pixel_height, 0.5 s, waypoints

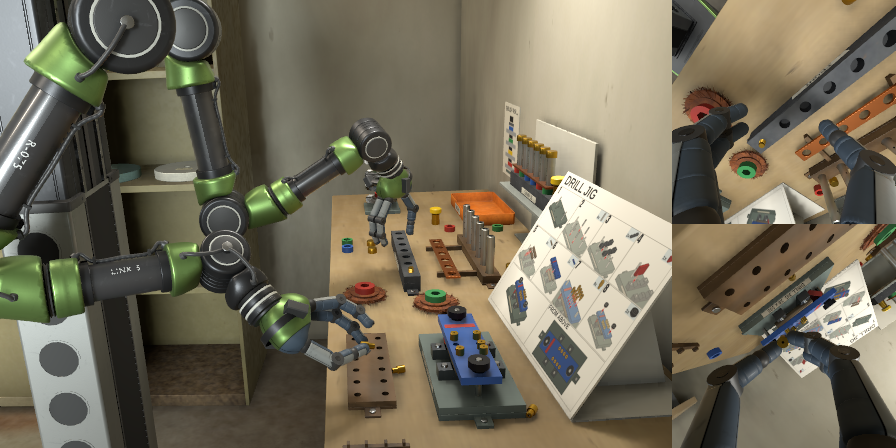R 18 433 831, 89 41 18, 6 -52 85, 14, tips 0 -11 145, 12 11 147, -12 28 146. L 117 430 1339, 0 100 0, 75 0 66, 78, tips 0 48 146, 12 -47 147, -12 -47 147. Base. Camera 531, -1 29 96, 100 4 0

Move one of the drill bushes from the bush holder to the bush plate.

R388327112486441540486t500504499i500492497m500500500 L394233101500500500501t500500500m500500500 B500500500
